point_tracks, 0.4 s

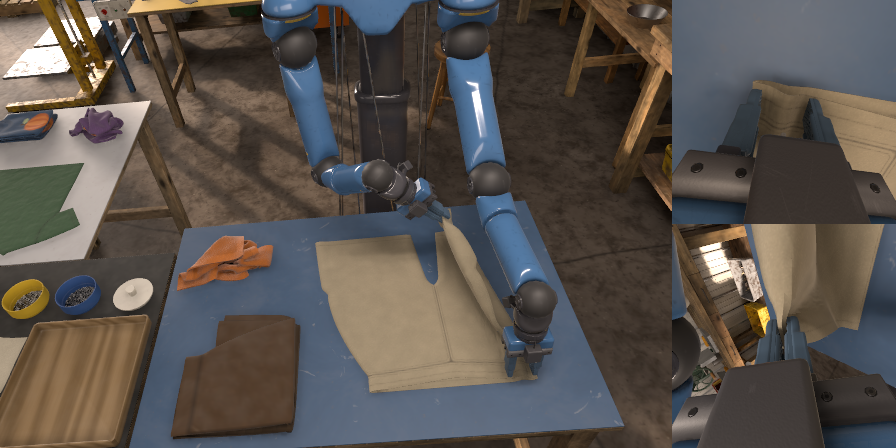R 275 -23 1279, 79 41 45, -61 57 55, 8. L 424 330 1137, 9 79 60, -100 9 3, 45. Base. Camera 1911, -8 -70 -71
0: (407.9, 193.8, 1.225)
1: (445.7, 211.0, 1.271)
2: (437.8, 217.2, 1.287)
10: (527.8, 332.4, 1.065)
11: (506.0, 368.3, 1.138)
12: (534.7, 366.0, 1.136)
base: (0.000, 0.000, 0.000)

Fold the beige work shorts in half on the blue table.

0: (408.0, 194.0, 1.224)
1: (445.3, 211.6, 1.272)
2: (438.4, 217.1, 1.285)
10: (524.5, 333.6, 1.067)
11: (506.9, 369.0, 1.140)
12: (527.6, 367.4, 1.139)
